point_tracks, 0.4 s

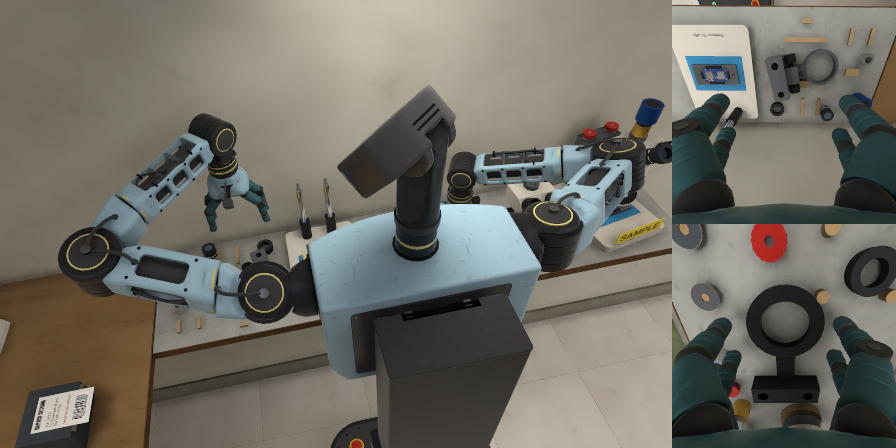R 309 28 1267, 8 68 73, -18 -71 68, 94, tips 19 -56 134, 19 54 135, -19 53 135, -19 -54 134. L -214 -19 1070, 8 68 73, -98 19 -7, 99, tips 19 58 131, 19 -58 131, -19 -58 131, -19 58 131. Base. Camera 1875, -8 -68 -73
0: (457.6, 201.2, 1.179)
1: (460.7, 250.0, 1.228)
2: (445.6, 218.5, 1.305)
3: (0.019, -0.056, 0.134)
4: (0.019, 0.054, 0.135)
5: (-0.019, 0.053, 0.135)
6: (-0.019, -0.054, 0.134)
10: (224.8, 173.8, 0.982)
11: (211.2, 219.5, 1.066)
12: (264.8, 209.6, 1.074)
13: (0.019, 0.058, 0.131)
14: (0.019, -0.058, 0.131)
15: (-0.019, -0.058, 0.131)
16: (-0.019, 0.058, 0.131)
base: (0.000, 0.000, 0.000)

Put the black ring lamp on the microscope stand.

0: (456.3, 211.0, 1.206)
1: (457.6, 255.4, 1.262)
2: (445.5, 229.6, 1.325)
3: (0.019, -0.052, 0.133)
4: (0.019, 0.047, 0.133)
5: (-0.019, 0.047, 0.133)
6: (-0.019, -0.047, 0.133)
10: (224.8, 173.8, 0.982)
11: (211.2, 219.6, 1.066)
12: (264.9, 209.5, 1.074)
